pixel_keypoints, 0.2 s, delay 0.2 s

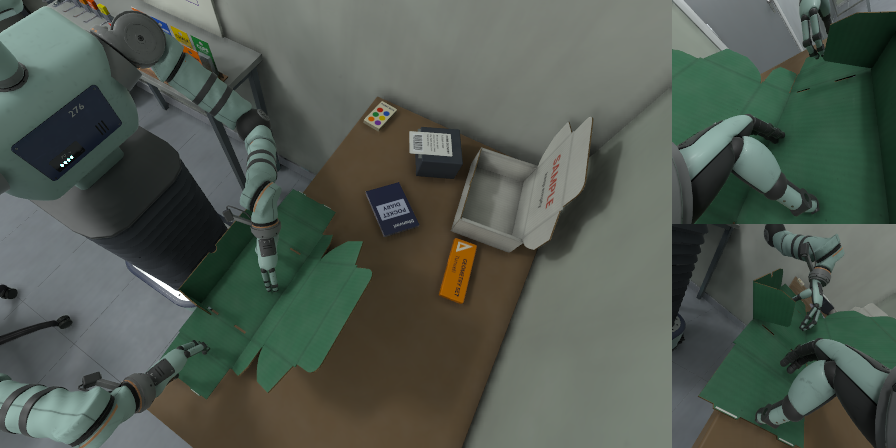R -315 294 705, 4 37 93, 68 -69 24, 60, tips 12 3 105, 18 76 105, 3 76 105. L -167 112 809, -12 49 86, -27 -85 45, 81, tips 13 8 103, 18 -86 105, 3 -89 105. Base. Camera 1574, 1 -43 -90

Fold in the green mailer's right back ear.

R345765455353775463391736458t500500500i500500500m500500500 L429538511429545506435594514t501497500i500499499m500502500 B500500500
